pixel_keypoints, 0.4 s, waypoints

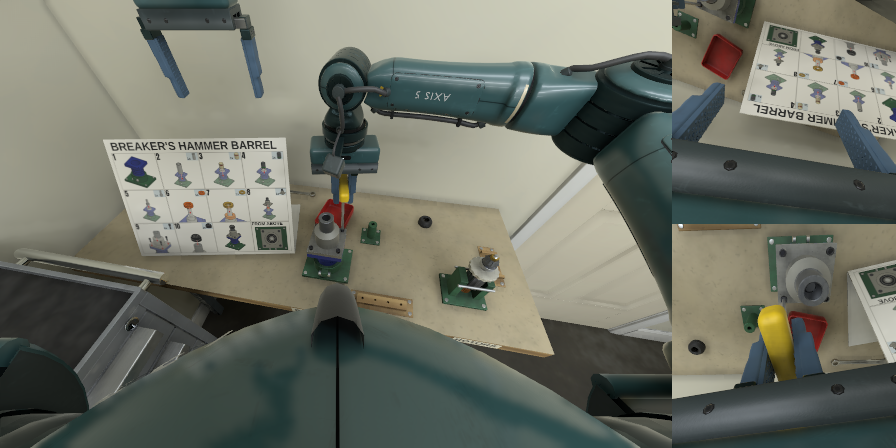R 14 -55 462, 1 64 77, -100 2 -1, 17. L -182 -213 358, 0 64 77, -100 0 0, 110. Base. Head 0 50. Camera 544, 0 -64 -76

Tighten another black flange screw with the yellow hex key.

R507377503509462491503454514 L343134501 E500499
